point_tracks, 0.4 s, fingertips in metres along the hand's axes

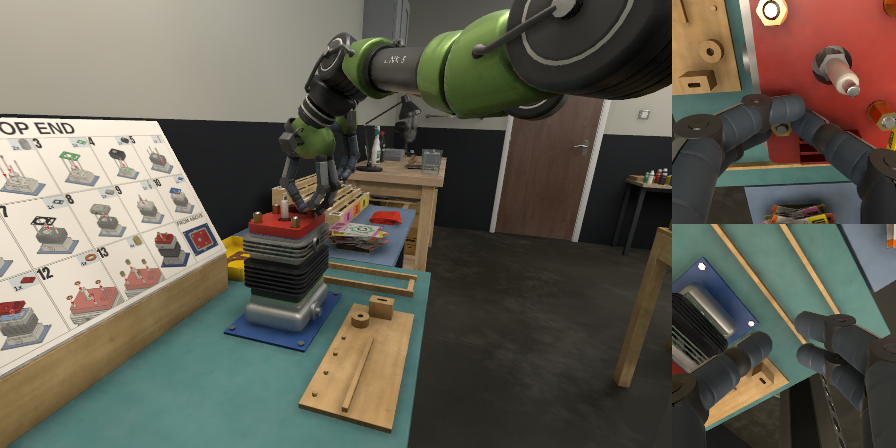R 2 -114 786, -4 96 28, 74 -16 66, 15, tips 0 -16 145, 12 15 147, -12 15 146. L -48 -31 622, -3 96 28, -89 -15 43, 2, tips 0 13 144, 12 4 140, -12 -15 147. Base. Camera 354, 4 -96 -27
0: (337.8, 115.9, 0.753)
1: (330.0, 172.5, 0.775)
2: (341.4, 171.5, 0.798)
3 thumb: (0.000, -0.016, 0.145)
4 index: (0.012, 0.015, 0.147)
5 middle: (-0.012, 0.015, 0.146)
10: (308.2, 135.8, 0.589)
11: (302.6, 204.9, 0.626)
12: (313.1, 206.5, 0.617)
13 thumb: (0.000, 0.013, 0.144)
14 index: (0.012, 0.004, 0.140)
15 middle: (-0.012, -0.015, 0.147)
base: (0.000, 0.000, 0.000)

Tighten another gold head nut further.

0: (337.9, 116.0, 0.754)
1: (330.0, 172.6, 0.775)
2: (341.4, 171.6, 0.798)
3 thumb: (0.000, -0.016, 0.146)
10: (308.3, 117.4, 0.577)
11: (300.0, 188.9, 0.614)
12: (315.4, 190.2, 0.606)
13 thumb: (0.000, 0.014, 0.145)
14 index: (0.012, -0.010, 0.145)
15 middle: (-0.012, -0.014, 0.147)
